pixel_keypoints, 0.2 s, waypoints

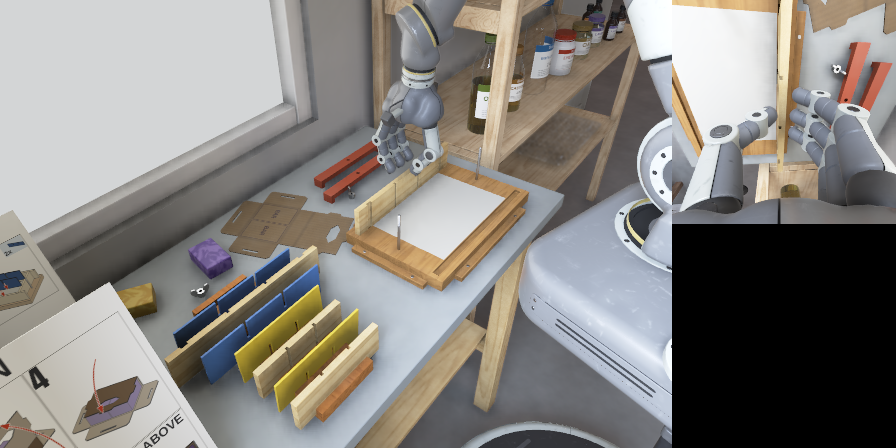R 147 -130 1050, -1 75 66, -74 -45 50, 16, tips 0 -21 176, 30 19 179, 0 18 178, -30 18 178. Camera 675, -6 -78 -62

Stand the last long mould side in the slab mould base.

R575317485575401486561390486t500500500i500500500m500500500r500500500
